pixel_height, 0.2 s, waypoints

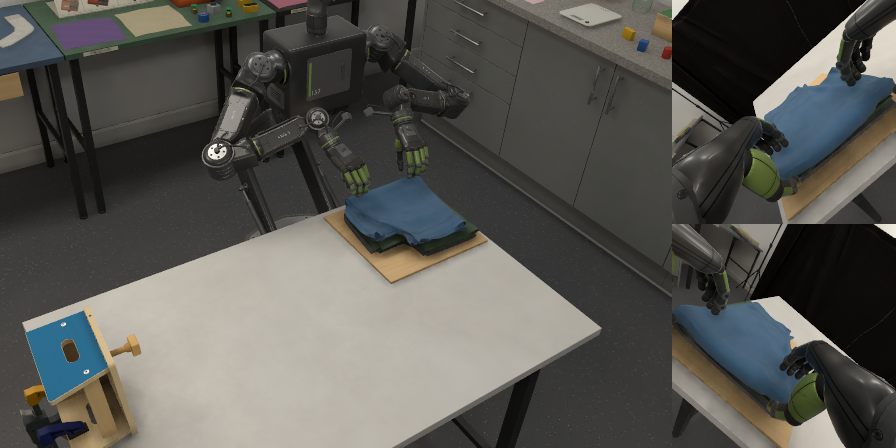R 116 1216 1731, 20 97 -13, 69 -23 -69, 47, tips 15 16 124, 21 78 125, 4 78 125, -13 79 122, -27 81 109. L 269 1219 1832, 5 97 -22, -38 22 90, 47, tips 15 -16 124, 21 -77 125, 4 -78 125, -12 -79 122, -27 -81 109. Base. Camera 1315, 3 62 79, 100 -5 0

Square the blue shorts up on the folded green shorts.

R355186099500500500501t500500500i500500500m500500500r500500500l500500500 L405170095500500500501t500500500i500500500m500501500r500499500l500500500 B500500500
